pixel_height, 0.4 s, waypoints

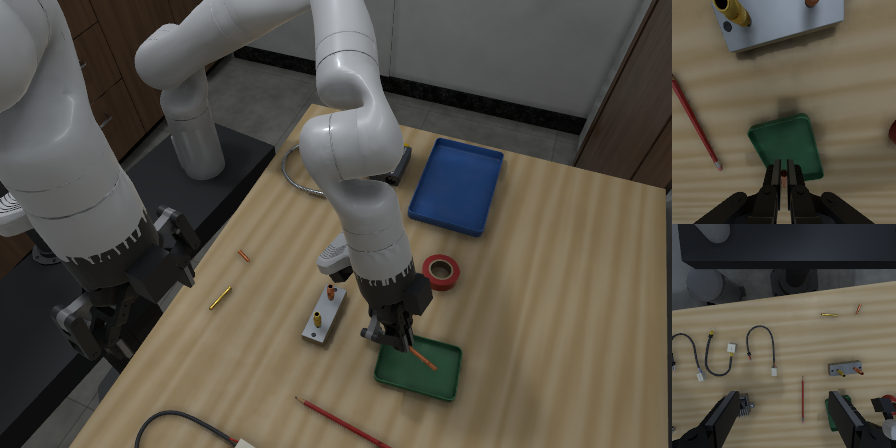R -197 436 242, 0 100 0, 50 0 87, 85. L 78 630 305, 23 95 -23, 58 6 82, 6. Camera 703, -2 78 63, 100 2 0

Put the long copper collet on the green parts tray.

R153309267 L400339057496508484494
